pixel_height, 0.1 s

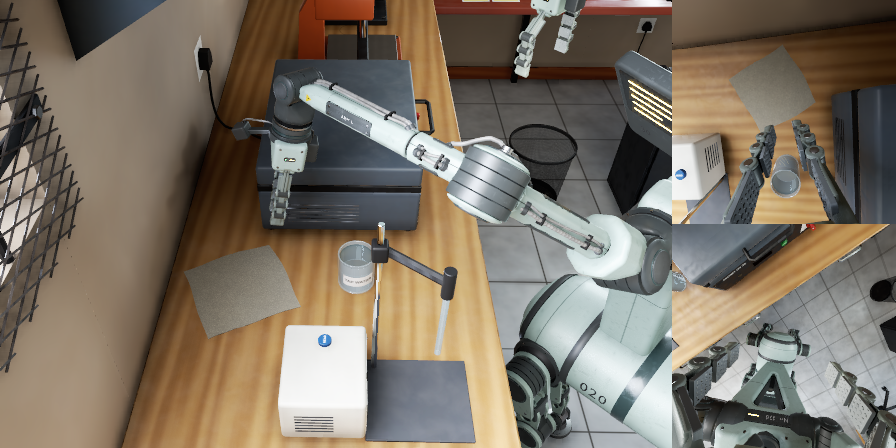R 377 607 1085, 0 100 0, 72 0 69, 116. L -109 763 857, -20 98 -5, -10 3 99, 26. Camera 932, -1 68 73, 100 1 0

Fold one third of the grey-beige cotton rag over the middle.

R541061326500500500500 L259216134501489504500
